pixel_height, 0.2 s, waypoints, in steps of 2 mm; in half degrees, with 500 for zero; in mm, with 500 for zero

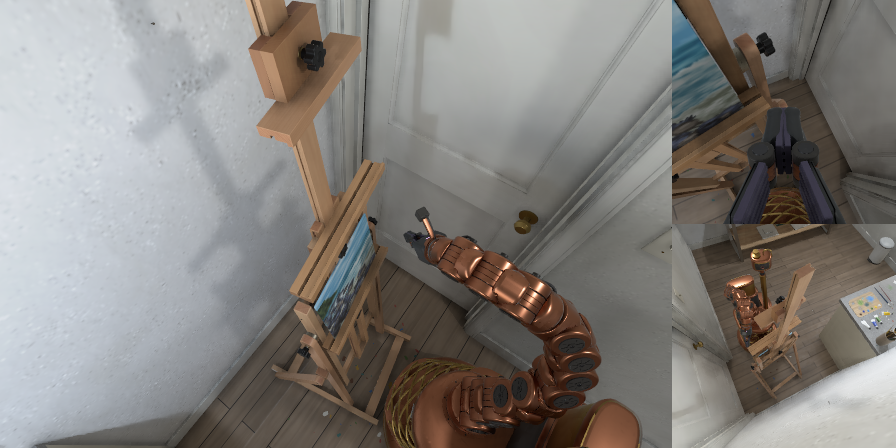R 171 914 482, -32 71 63, 86 -6 51, 0. Camera 2033, -2 87 50, 100 3 0

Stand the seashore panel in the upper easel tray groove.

R408240549500500500501
